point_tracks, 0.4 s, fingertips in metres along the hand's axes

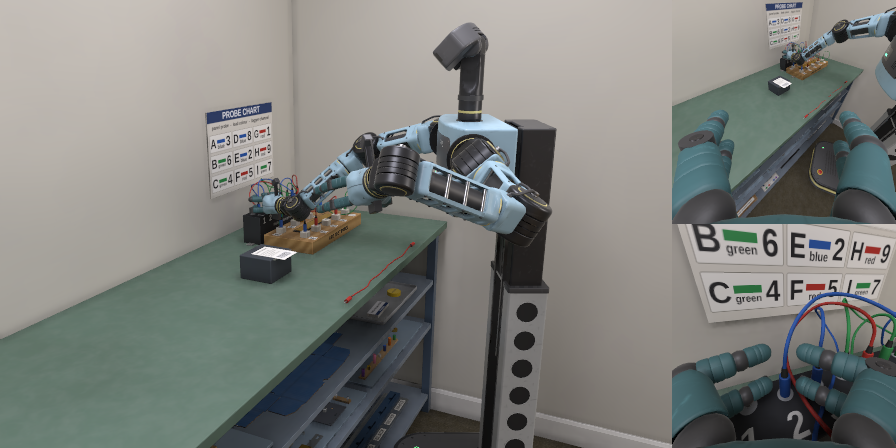R -281 -84 2217, -70 -15 70, 71 -20 67, 21, tips 19 -19 109, 19 19 109, -19 19 109, -19 -19 109. L 32 -53 1217, -30 14 94, 94 -9 32, 112, tips 19 66 131, 19 -66 131, -19 -66 131, -19 66 131. Base. Camera 685, 0 -96 -28
0: (277.3, 203.6, 2.133)
1: (251.1, 200.3, 2.203)
2: (260.3, 198.4, 2.231)
3 thumb: (0.019, -0.019, 0.109)
4 index: (0.019, 0.019, 0.109)
5 middle: (-0.019, 0.019, 0.109)
6 ring: (-0.019, -0.019, 0.109)
10: (373.8, 183.1, 1.104)
11: (382.7, 193.2, 1.237)
12: (319.4, 198.4, 1.196)
13 thumb: (0.019, 0.066, 0.131)
14 index: (0.019, -0.066, 0.131)
15 middle: (-0.019, -0.066, 0.131)
16 ring: (-0.019, 0.066, 0.131)
base: (0.000, 0.000, 0.000)

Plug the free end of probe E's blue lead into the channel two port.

0: (285.2, 198.6, 2.099)
1: (258.4, 195.3, 2.169)
2: (267.6, 193.4, 2.196)
3 thumb: (0.019, -0.018, 0.109)
4 index: (0.019, 0.018, 0.110)
6 ring: (-0.019, -0.019, 0.110)
10: (374.0, 183.1, 1.103)
11: (382.9, 193.2, 1.237)
12: (319.5, 198.4, 1.196)
